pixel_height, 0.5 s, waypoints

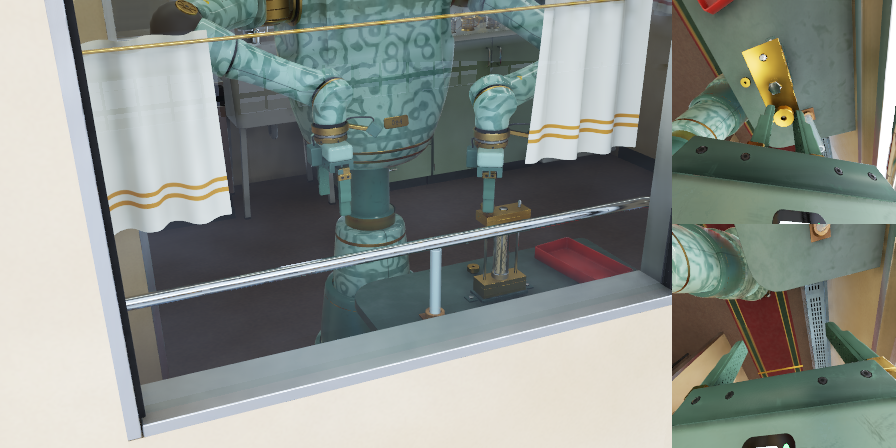R -26 538 1358, 1 100 0, 34 0 -94, 110. L 278 566 1376, 0 100 0, -20 0 -98, 27. Base. Camera 778, -2 40 92, 100 4 0

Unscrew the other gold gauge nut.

R333197240 L486201212501503501515 B500500500
